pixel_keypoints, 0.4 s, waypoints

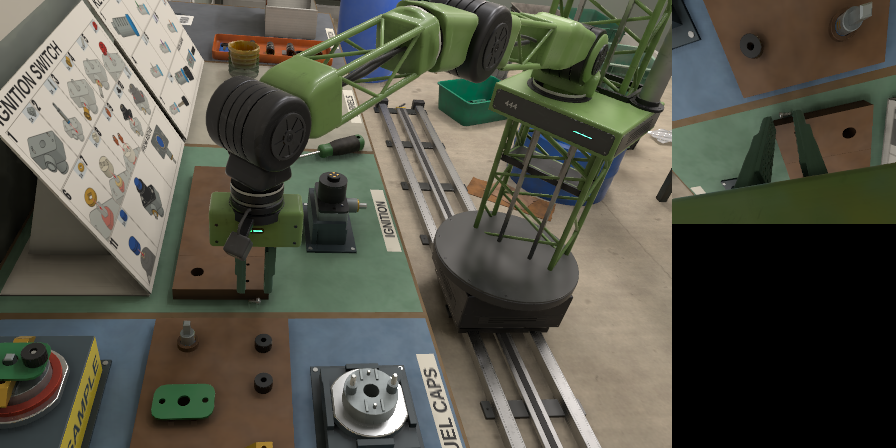R -110 89 752, -10 83 55, -99 -2 -15, 24. Base. Camera 559, 11 -80 -59

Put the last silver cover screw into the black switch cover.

R419518524433624522402623522 B500500500
